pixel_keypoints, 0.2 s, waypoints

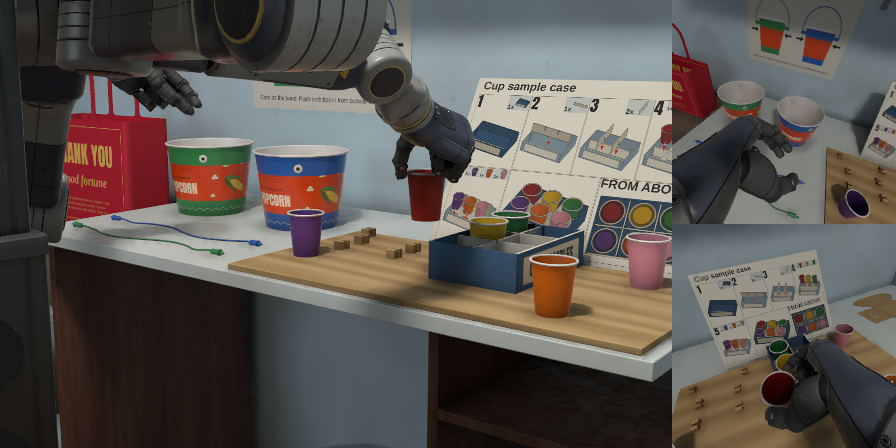R 123 -72 1228, -14 60 79, 98 -4 21, 36, tips 15 12 125, 15 81 126, 6 44 71, -10 41 64, -21 39 57. L -232 -185 1434, 71 70 8, -8 19 -98, 28, tips 15 -25 124, 23 -68 126, 7 -69 125, -10 -40 66, -21 -39 59. Base. Camera 319, -1 -98 -19

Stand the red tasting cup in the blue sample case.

R634329498597423502635421497t500502500i500498500m500500500r500500500l500500501 L296239500347323502355320498t500500500m500500500r500500500l499500500 B500500500
